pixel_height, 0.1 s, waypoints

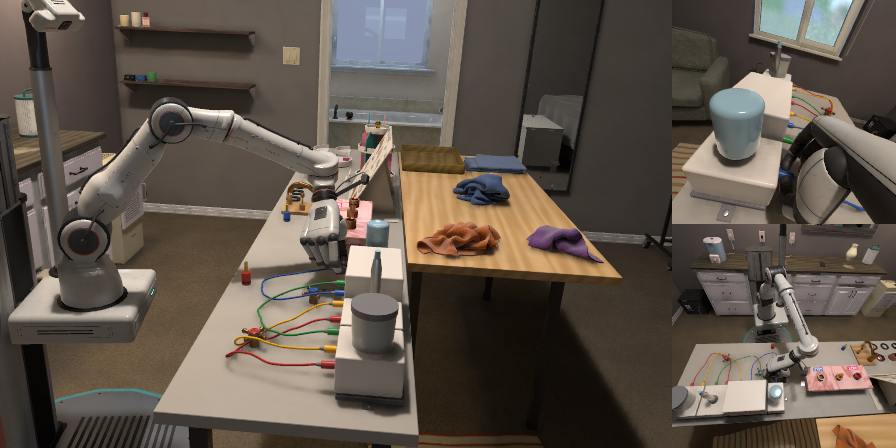R 48 626 1378, 34 94 -9, -28 1 -96, 0, tips 18 51 154, 26 78 158, 9 64 89, -15 62 79, -31 59 72. Base. Camera 672, 1 34 94, 100 -4 0

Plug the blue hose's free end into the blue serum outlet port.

R345271046500499499500t505515494i504483490m500500500r500501500l500500500 B500500500
